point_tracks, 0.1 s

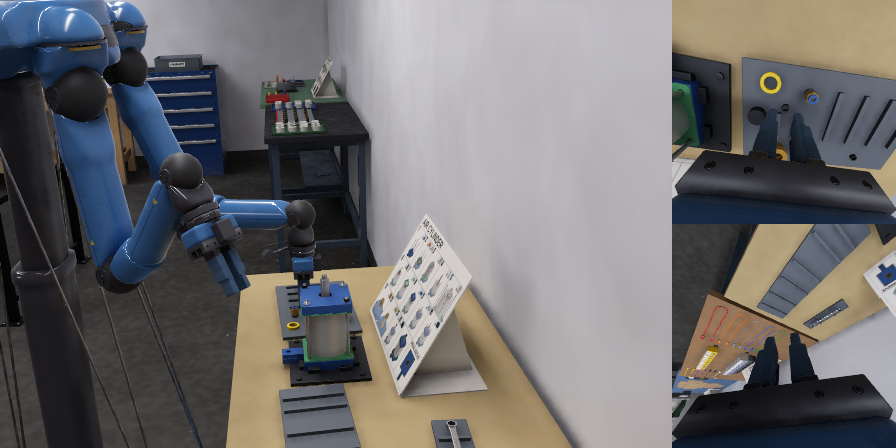R -177 110 1281, 44 90 -2, 59 -27 76, 19. L -80 190 1831, 3 95 32, -9 -32 94, 20. Base. Camera 843, -3 -95 -32
0: (205.7, 224.3, 1.284)
1: (227.6, 288.6, 1.266)
2: (242.8, 281.2, 1.296)
10: (301.0, 253.6, 1.792)
11: (303.0, 294.3, 1.850)
12: (303.8, 300.9, 1.812)
base: (0.000, 0.000, 0.000)

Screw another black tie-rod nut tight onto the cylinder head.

0: (205.7, 224.6, 1.283)
1: (227.6, 288.9, 1.266)
2: (242.8, 281.5, 1.295)
10: (301.1, 255.8, 1.797)
11: (302.6, 296.4, 1.855)
12: (304.2, 303.0, 1.817)
